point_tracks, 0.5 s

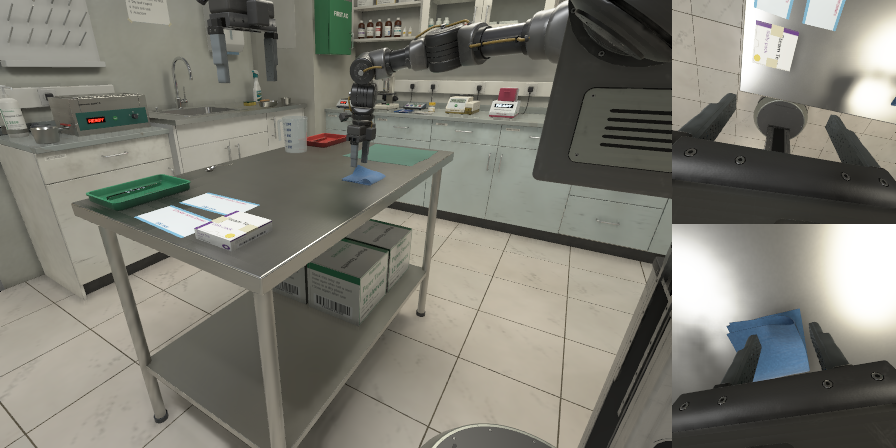R 78 -209 1171, -4 90 42, 54 -34 77, 60. L -159 -273 646, 0 92 40, 54 -34 77, 110. Camera 1191, 0 -91 -40
0: (361.0, 123.3, 1.121)
1: (352.3, 162.7, 1.141)
2: (364.0, 158.0, 1.202)
10: (241.2, -2.5, 0.598)
11: (272.3, 73.7, 0.697)
12: (220.4, 74.7, 0.596)

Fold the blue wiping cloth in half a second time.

0: (360.8, 131.5, 1.131)
1: (352.1, 170.4, 1.151)
2: (363.7, 165.3, 1.213)
10: (241.3, -2.6, 0.598)
11: (272.4, 73.6, 0.697)
12: (220.5, 74.7, 0.597)
